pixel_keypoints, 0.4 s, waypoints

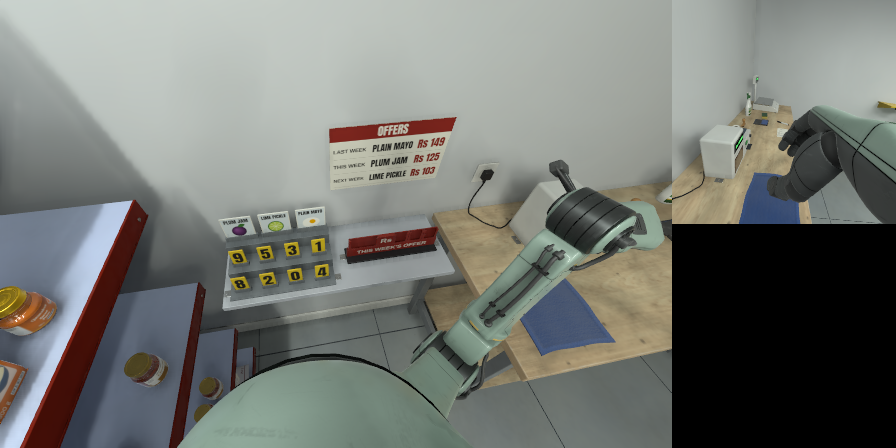R 511 9 548, 27 20 94, 96 -10 -25, 47, tips 20 22 149, 27 88 150, 5 89 150, -16 89 145. Base. Head -6 49. Camera 852, 0 -66 -75

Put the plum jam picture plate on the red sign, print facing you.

R764493543708517529734502548t500508499i500494499m500496500r500496500 B500500500
